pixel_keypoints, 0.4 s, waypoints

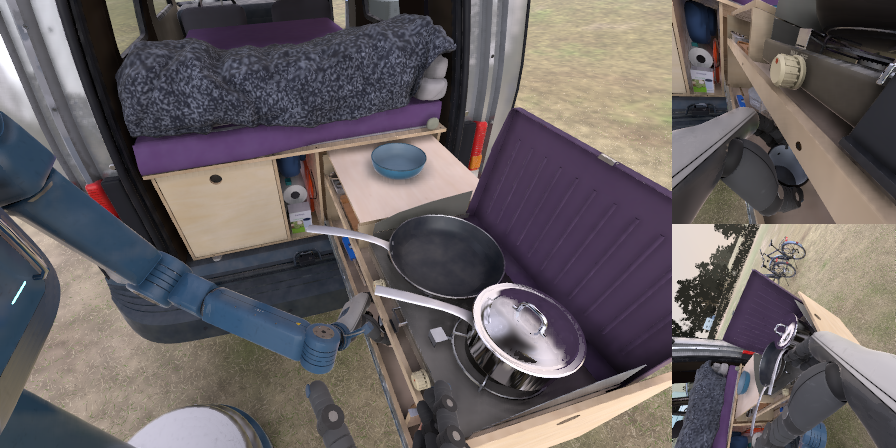R 57 202 358, -15 -63 76, 91 20 35, 136, tips 21 -16 175, 30 148 177, 6 149 178, -18 150 173, -40 147 146. L 158 282 882, 78 42 47, 8 67 -74, 72, tips 21 -19 177, 34 -111 178, 9 -113 178, -14 -58 85, -30 -58 77. Camera 1565, -4 -74 -68

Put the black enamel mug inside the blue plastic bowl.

R585911500485758500601758500 L519626493553663499548627487t502474496i499511498m499513497r499498495l500499496
